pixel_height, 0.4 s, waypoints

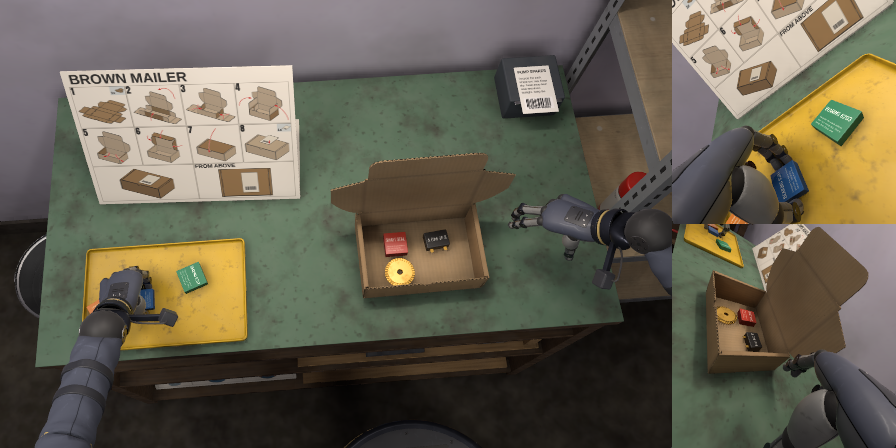R 389 1144 413, -7 100 5, -82 -9 56, 96, tips 15 -12 123, 24 105 124, 7 106 125, -10 40 66, -21 39 60. L -373 1247 322, 0 100 0, 13 0 -99, 42, tips 15 -18 124, 24 -74 126, 6 -75 125, -10 -40 66, -21 -39 59. Base. Camera 1266, 0 93 36, 100 0 0

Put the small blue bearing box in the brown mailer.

R541237123500500500499t500501500i500500500m500500500r500500500l500500500 L143298018500500500480t500490499i499509499m500506499r500500498l500500499 B500500500
